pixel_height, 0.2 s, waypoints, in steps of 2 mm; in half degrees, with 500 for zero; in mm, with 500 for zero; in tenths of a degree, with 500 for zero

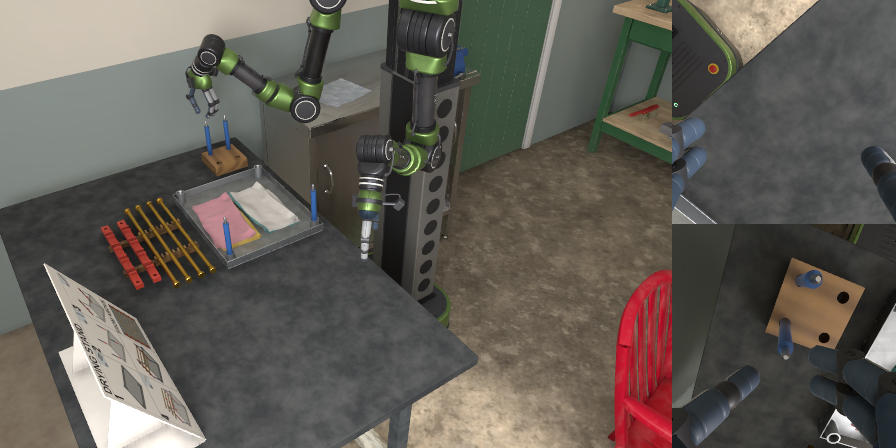R -447 915 1833, 0 100 0, 87 0 -50, 35, tips 0 -26 146, 12 26 147, -12 25 146. L 79 956 1192, -1 100 0, -17 0 -99, 113, tips 0 66 146, 12 -64 146, -12 -64 147. Base. Camera 1918, 0 61 80, 100 0 0

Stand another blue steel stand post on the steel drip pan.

R203115492500500500501t500500500i500500500m500500500 L367238481500501500500t500499500i500500501m500500500 B500499500
